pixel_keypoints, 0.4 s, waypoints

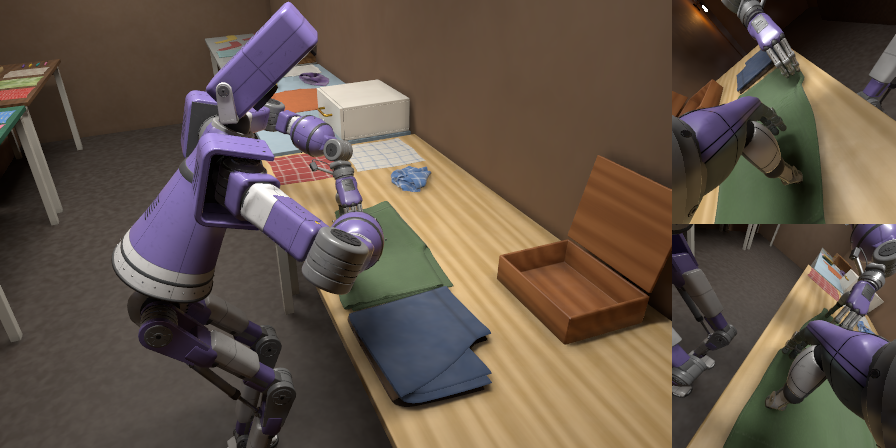R 15 134 1365, 5 87 49, -30 -46 84, 72, tips 15 3 125, 21 92 126, 4 89 125, -13 90 122. L 34 -1 1586, 5 87 48, -30 -45 84, 69, tips 15 -5 126, 21 -88 125, 4 -89 125, -13 -91 122. Base. Camera 820, -5 -87 -49

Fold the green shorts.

R506519491512591495503566487t500509499i500491500m500493500r500494500 L533447472530494471540511475t500502499i500506500m500506500r500507500 B500500500
